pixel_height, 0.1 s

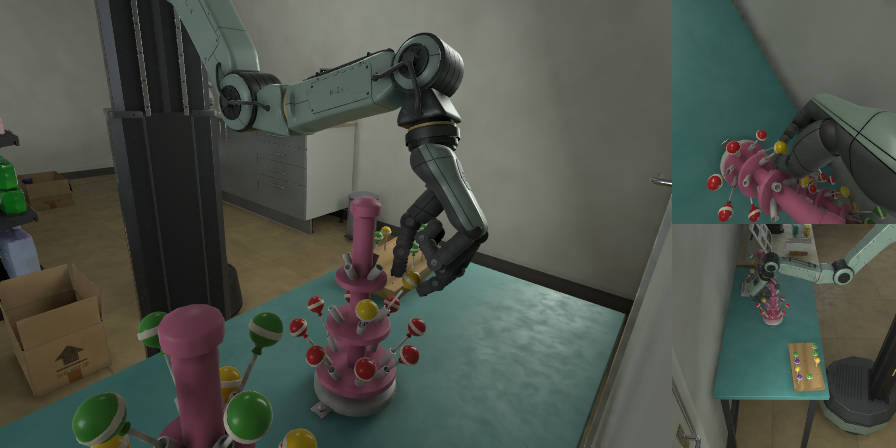R 110 236 452, -46 88 -6, 76 36 -54, 9, tips 20 37 148, 21 77 150, 9 54 76, -13 51 68. Base. Camera 418, 1 35 94, 100 -3 0

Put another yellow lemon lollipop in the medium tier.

R411275180500500500491t501509497i501491498m500500500r500500500 B500500500
